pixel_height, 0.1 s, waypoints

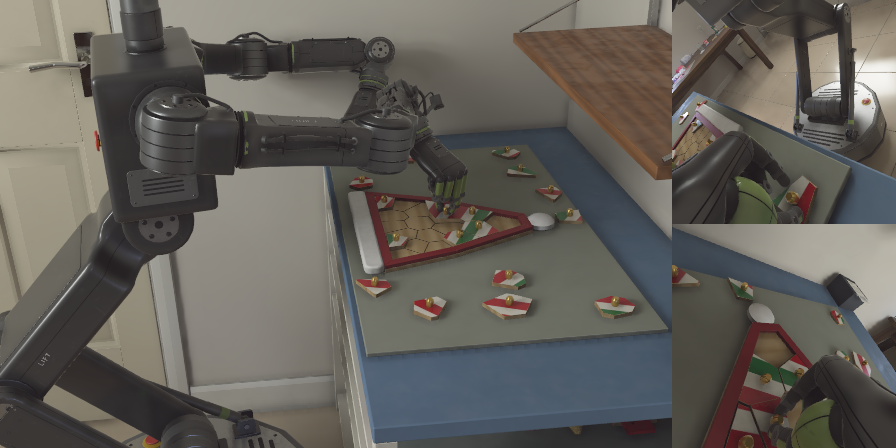R 179 717 1507, 0 100 0, 75 0 -67, 1, tips 15 35 124, 16 57 126, 7 45 63, -10 42 56, -22 42 51. L 16 723 1824, 0 100 -1, 43 1 90, 12, tips 15 -28 124, 15 -66 126, 6 -44 74, -10 -40 66, -21 -39 59. Base. Camera 757, -2 44 90, 100 4 0

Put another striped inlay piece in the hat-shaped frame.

R445206040500499500499t502515496i503486495m500499500r500500500l501500501 L356152031500499500501t500500500i500500500m500500500r500499499l501500500 B500500500
